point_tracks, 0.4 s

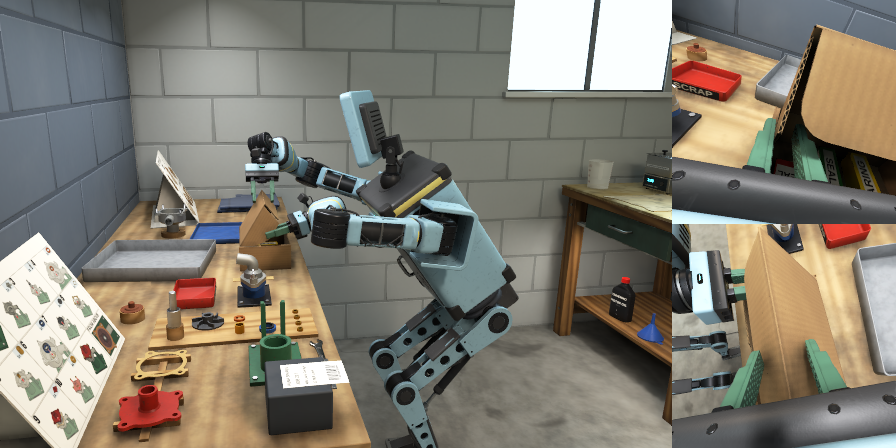R -244 -85 1792, 9 94 -34, -99 3 -17, 48. L -209 29 1672, -94 31 -14, -23 -28 93, 20. Base. Camera 578, 1 -97 -26
0: (260.8, 165.6, 1.833)
1: (272.4, 197.6, 1.797)
2: (251.9, 198.0, 1.786)
10: (304.5, 220.6, 1.689)
11: (267.4, 230.5, 1.691)
12: (268.8, 234.3, 1.654)
base: (0.000, 0.000, 0.000)

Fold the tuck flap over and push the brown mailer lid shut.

0: (260.5, 166.2, 1.833)
1: (271.8, 198.2, 1.798)
2: (251.4, 198.6, 1.787)
10: (310.3, 218.5, 1.691)
11: (273.6, 229.6, 1.694)
12: (275.3, 233.4, 1.657)
